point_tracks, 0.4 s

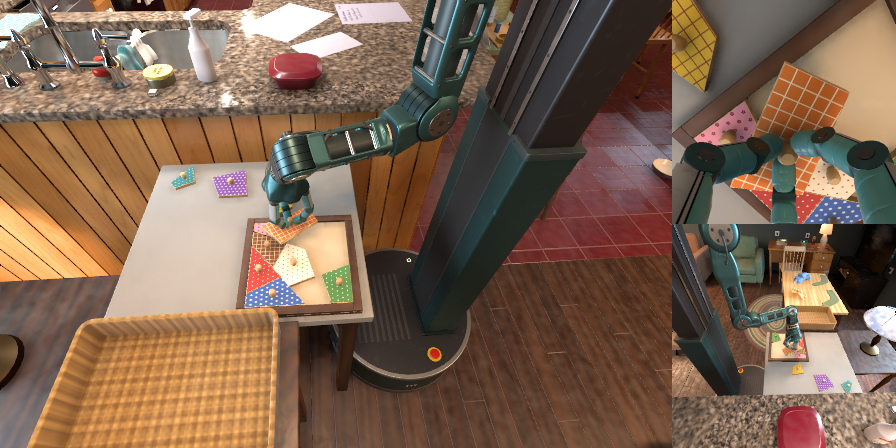R -108 -12 775, -3 64 77, 45 69 -56, 9, tips 0 -10 152, 13 7 151, -11 6 152. Base. Camera 1414, 2 -63 -77
0: (284.0, 179.9, 0.682)
1: (286.4, 213.7, 0.783)
2: (291.0, 222.1, 0.767)
3: (0.000, -0.010, 0.152)
4: (0.013, 0.007, 0.151)
5: (-0.011, 0.006, 0.152)
base: (0.000, 0.000, 0.000)

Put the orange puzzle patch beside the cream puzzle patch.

0: (315.8, 180.6, 0.701)
1: (317.3, 214.3, 0.800)
2: (317.2, 220.7, 0.787)
3: (0.000, 0.004, 0.144)
4: (-0.006, -0.003, 0.140)
5: (0.008, -0.004, 0.139)
